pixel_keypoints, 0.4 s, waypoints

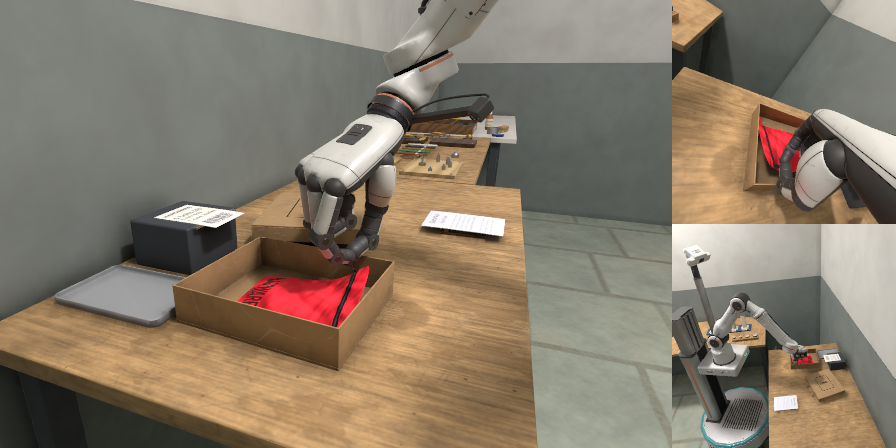R 16 51 568, -4 95 31, -77 17 -62, 0, tips 21 59 155, 27 73 157, 9 64 89, -13 46 96, -31 59 72. Base. Camera 283, 1 -95 -33

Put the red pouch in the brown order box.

R506423498508553498497558498t506524485i505476482m500500500r500500500l501500501 B500500500
